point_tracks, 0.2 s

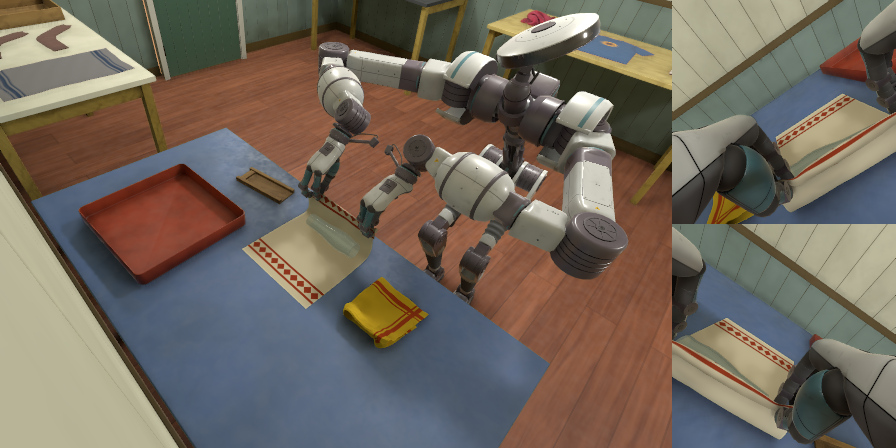R -54 -97 1207, -18 77 61, -68 35 -64, 3, tips 21 51 151, 30 69 154, 6 81 153. L 94 10 1114, -18 77 61, 68 -35 65, 0, tips 21 -52 152, 30 -69 155, 6 -69 152. Base. Camera 877, 8 -71 -70
0: (323.9, 158.3, 1.134)
1: (320.4, 190.8, 1.215)
2: (315.1, 193.0, 1.200)
3: (0.021, 0.051, 0.151)
4: (0.030, 0.069, 0.154)
5: (0.006, 0.081, 0.153)
10: (378.4, 192.3, 1.041)
11: (370.0, 225.4, 1.120)
12: (365.6, 227.9, 1.107)
13: (0.021, -0.052, 0.152)
14: (0.030, -0.069, 0.155)
15: (0.006, -0.069, 0.152)
base: (0.000, 0.000, 0.000)

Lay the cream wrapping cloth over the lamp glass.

0: (313.5, 158.4, 1.098)
1: (313.4, 190.3, 1.185)
2: (308.5, 192.9, 1.173)
3: (0.023, 0.062, 0.147)
4: (0.030, 0.059, 0.151)
10: (369.1, 193.8, 1.004)
11: (364.0, 225.7, 1.091)
12: (359.3, 228.8, 1.080)
13: (0.023, -0.065, 0.147)
14: (0.029, -0.057, 0.150)
